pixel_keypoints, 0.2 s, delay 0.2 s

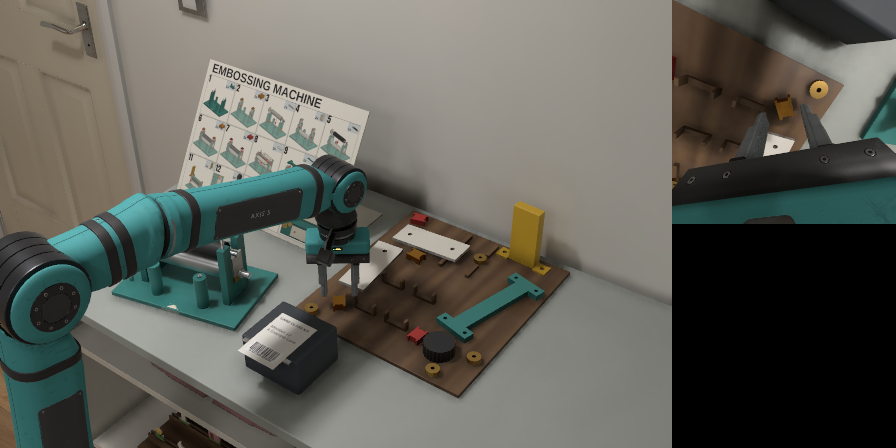R 6 116 1677, 3 82 57, -100 2 3, 43. Base. Camera 1117, -3 -81 -58

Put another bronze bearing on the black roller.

R500516501519596501484596501 B500500500
